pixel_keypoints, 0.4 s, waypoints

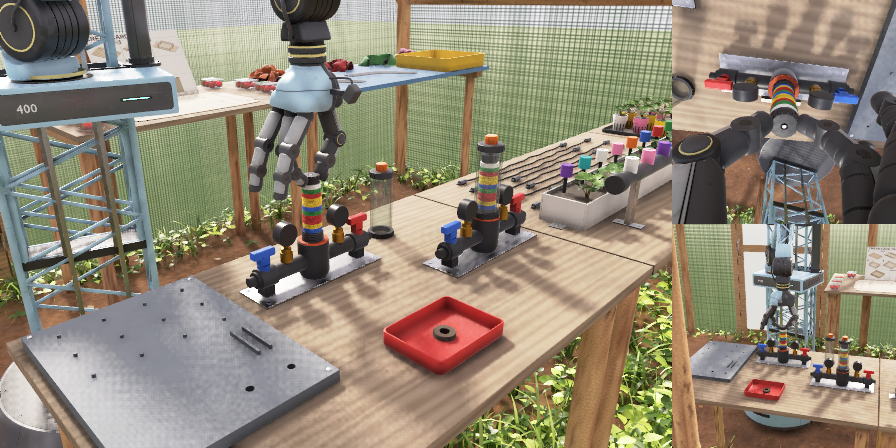R -42 -89 974, 1 93 37, -69 28 -67, 21, tips 0 -23 175, 30 95 176, 0 21 178, -30 94 176. Camera 459, -2 -93 -37

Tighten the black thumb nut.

R472313500484416502464425499t500498500i500500500m500501501r500500500
